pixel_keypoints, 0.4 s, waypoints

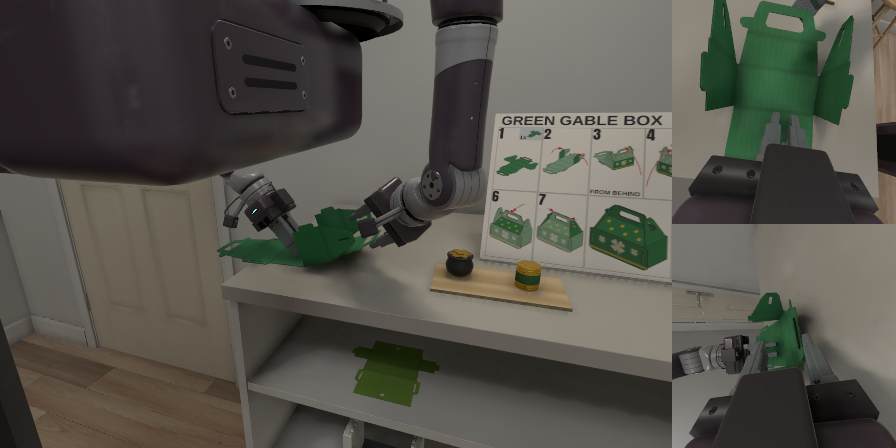R 58 7 681, -41 27 87, 60 80 4, 51. L -69 47 748, 62 79 1, -35 28 -89, 14. Base. Camera 290, -2 -95 -30

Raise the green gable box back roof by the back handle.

R535408498492432500517475496 L427465500461540500468532500 B500500500
